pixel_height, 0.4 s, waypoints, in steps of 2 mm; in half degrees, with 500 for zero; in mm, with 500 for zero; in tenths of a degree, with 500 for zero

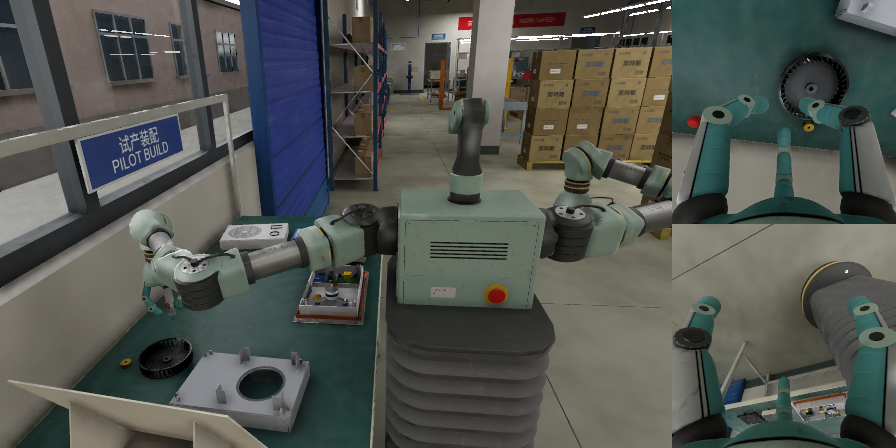R 640 500 1092, 0 100 1, -85 0 -52, 142, tips 0 -82 147, 71 41 146, -71 41 146. L -463 601 952, 1 100 0, 53 -1 -85, 41, tips 0 28 146, 25 -14 147, -25 -14 147. Base. Camera 1545, -1 36 93, 100 3 0

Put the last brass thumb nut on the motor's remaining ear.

R565240522t500500500i500500500m500500500 L122342444500499501500t500500501i500500500m500500500 B500500500
